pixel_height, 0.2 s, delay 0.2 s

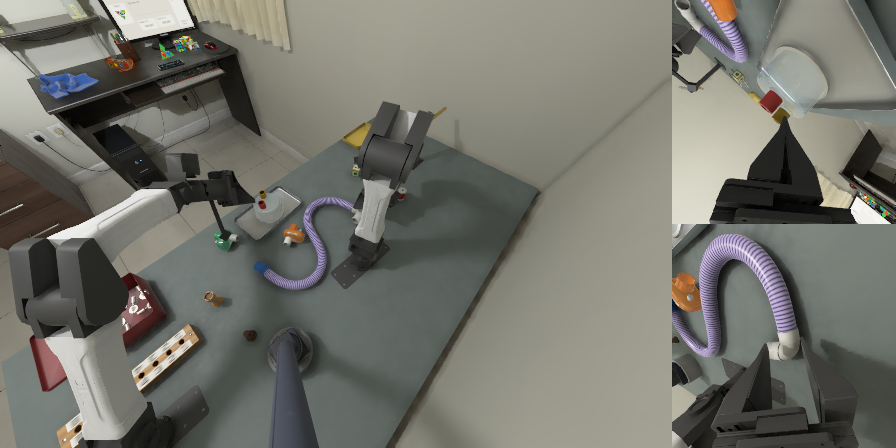R 78 589 481, -42 88 -23, 54 45 71, 42. L -268 550 461, 59 54 60, -80 51 32, 0. Camera 633, 0 83 56, 100 0 0

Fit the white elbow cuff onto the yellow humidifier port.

R356207022501501499499 L252201078503500500500
